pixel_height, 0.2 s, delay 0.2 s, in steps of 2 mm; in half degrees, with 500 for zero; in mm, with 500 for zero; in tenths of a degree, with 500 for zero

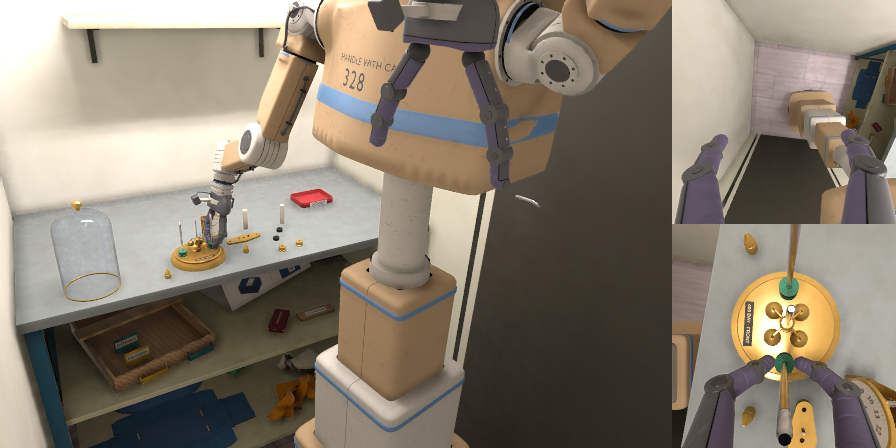R -327 667 1272, -20 97 -17, -62 1 78, 21, tips 0 -18 146, 0 19 146. L 98 138 465, 0 100 0, -64 0 76, 126, tips 0 75 146, 0 -74 147. Base. Camera 1507, 2 43 90, 100 -4 0

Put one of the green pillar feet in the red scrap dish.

R212240420500500500482t500513495i500483494 L432150684500500500500 B500500500
